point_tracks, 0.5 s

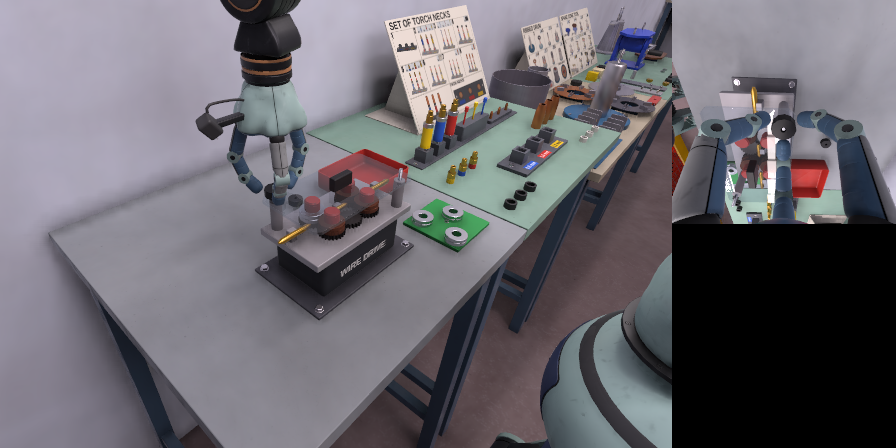R -87 -54 587, -3 81 58, -32 -56 76, 36, tips 0 -26 146, 22 13 146, -23 12 147. Base. Camera 467, 3 -81 -59
0: (268.0, 101.6, 0.516)
1: (277.6, 195.1, 0.565)
2: (269.3, 175.6, 0.608)
3: (0.000, -0.026, 0.146)
4: (0.022, 0.013, 0.146)
5: (-0.023, 0.012, 0.147)
base: (0.000, 0.000, 0.000)

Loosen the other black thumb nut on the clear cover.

0: (268.0, 101.5, 0.517)
1: (256.4, 191.3, 0.571)
2: (289.4, 178.8, 0.602)
3: (0.000, -0.025, 0.146)
5: (-0.023, 0.013, 0.147)
